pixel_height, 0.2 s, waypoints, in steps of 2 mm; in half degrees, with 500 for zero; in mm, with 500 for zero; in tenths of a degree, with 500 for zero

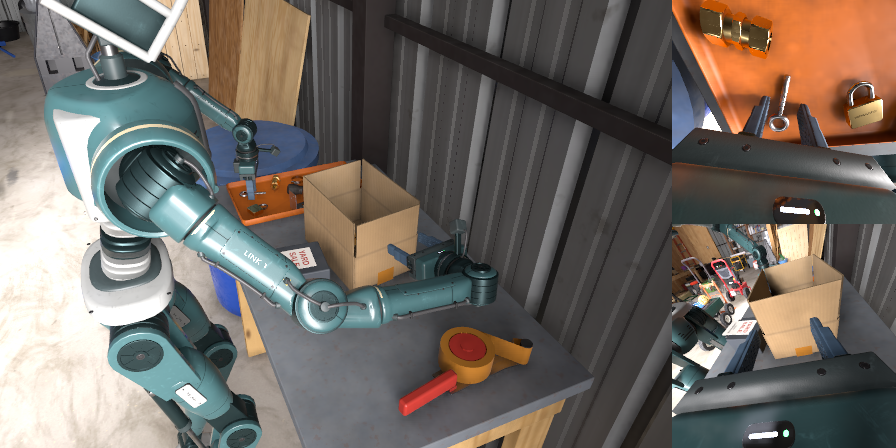R 148 638 858, -50 19 84, 86 1 51, 70. L -273 813 1379, 0 100 1, 4 1 -100, 40. Base. Camera 1609, 0 56 83, 100 1 0

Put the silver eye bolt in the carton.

R407243486 L251191398500500500460 B500500500
